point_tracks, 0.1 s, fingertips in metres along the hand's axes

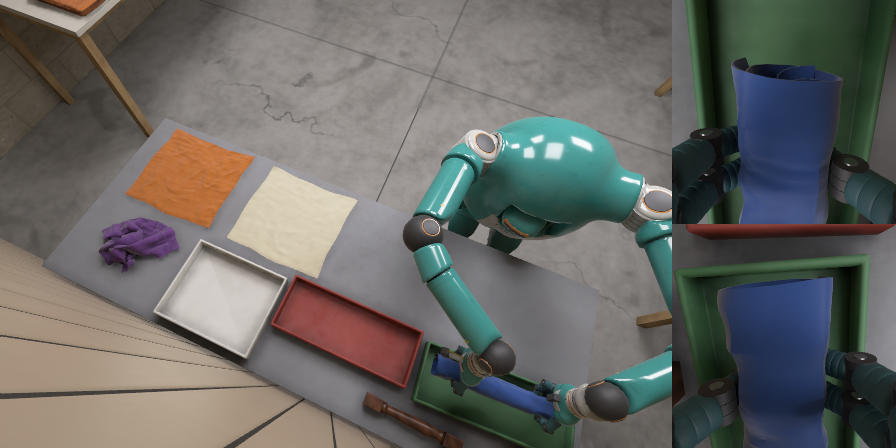R 321 395 933, -6 50 86, 37 -79 49, 34, tips 0 -26 145, 12 25 147, -12 25 147. L 527 473 905, -7 50 86, -37 79 -49, 34, tips 0 25 145, 12 -26 147, -12 -25 146. Base. Camera 1116, 2 -42 -91
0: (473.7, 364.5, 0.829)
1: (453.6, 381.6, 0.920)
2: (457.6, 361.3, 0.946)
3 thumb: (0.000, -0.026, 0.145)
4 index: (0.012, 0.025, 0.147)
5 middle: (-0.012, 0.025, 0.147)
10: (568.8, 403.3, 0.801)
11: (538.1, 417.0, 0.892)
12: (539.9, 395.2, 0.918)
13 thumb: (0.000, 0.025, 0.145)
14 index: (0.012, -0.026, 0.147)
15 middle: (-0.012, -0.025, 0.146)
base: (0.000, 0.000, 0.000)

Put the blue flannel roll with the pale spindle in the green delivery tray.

0: (473.6, 364.5, 0.829)
1: (454.1, 378.9, 0.923)
2: (457.0, 364.0, 0.942)
3 thumb: (0.000, -0.009, 0.140)
4 index: (0.012, 0.013, 0.143)
5 middle: (-0.012, 0.012, 0.143)
10: (568.8, 403.5, 0.801)
11: (538.4, 414.2, 0.895)
12: (539.7, 398.2, 0.914)
13 thumb: (0.000, 0.009, 0.140)
14 index: (0.012, -0.012, 0.143)
15 middle: (-0.012, -0.013, 0.143)
base: (0.003, 0.008, 0.002)
